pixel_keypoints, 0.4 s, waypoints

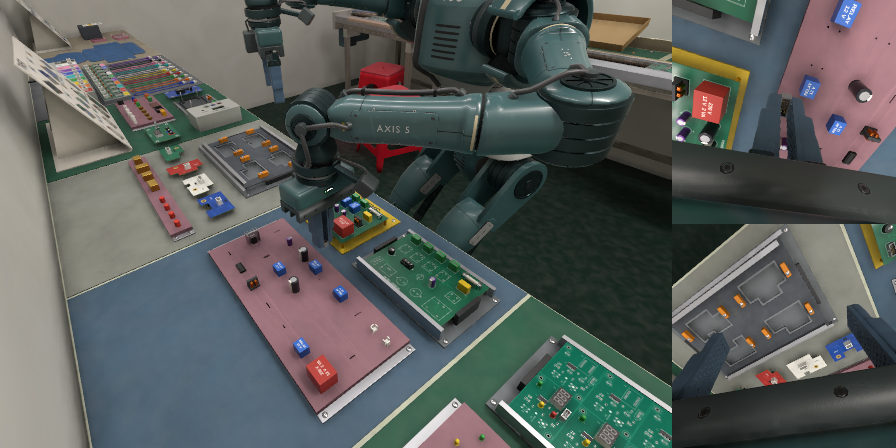R -135 -297 766, 4 77 63, 29 60 -75, 110. L -23 22 590, 3 77 63, -74 45 -51, 8. Base. Camera 454, -4 -77 -63

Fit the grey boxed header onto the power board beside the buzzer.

R429203501 L512429487514527487513515490
